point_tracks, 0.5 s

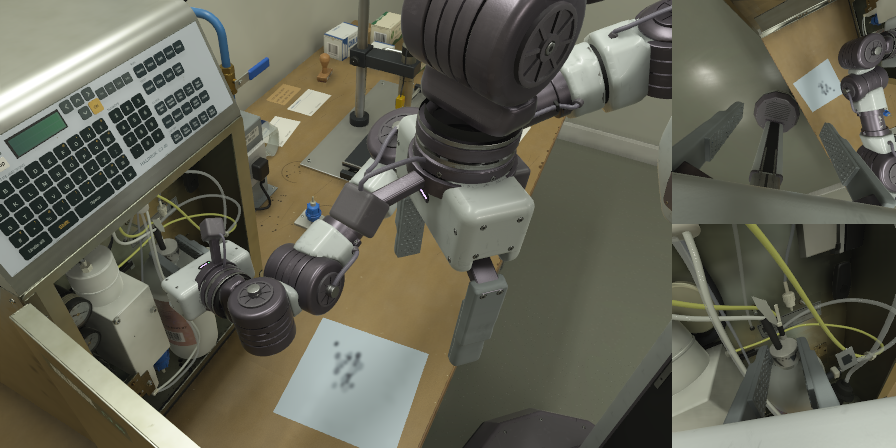R -247 36 798, -70 -33 63, 70 -49 52, 33. L 81 55 449, 0 72 70, -28 -67 69, 104. Camera 817, 1 -72 -70
0: (211.7, 280.2, 0.722)
1: (149.5, 257.2, 0.784)
2: (180.7, 238.4, 0.811)
10: (456.8, 176.1, 0.365)
11: (405.4, 238.0, 0.491)
12: (467.6, 353.1, 0.406)

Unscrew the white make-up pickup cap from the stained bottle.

0: (226.3, 250.0, 0.718)
1: (157.5, 235.3, 0.770)
2: (167.4, 226.6, 0.783)
10: (456.8, 175.1, 0.366)
11: (405.4, 237.2, 0.492)
12: (467.5, 352.0, 0.406)
